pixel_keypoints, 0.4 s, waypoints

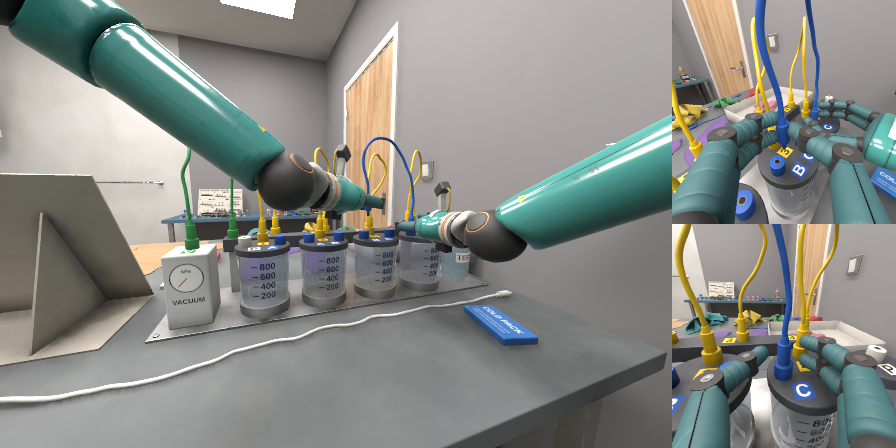R 183 -5 542, -14 -9 99, 99 -11 13, 34, tips 0 -26 146, 12 25 147, -12 24 146. L 67 -47 486, 55 2 83, 81 20 -55, 7, tips 0 12 144, 12 -12 146, -12 -12 146. Base. Camera 240, 0 -99 -14

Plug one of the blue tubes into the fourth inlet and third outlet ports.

R609503479568497484587494483t500501500i500499500m500499500 L500457500535468504527466497t500475485i500521490m500521490 B500500500
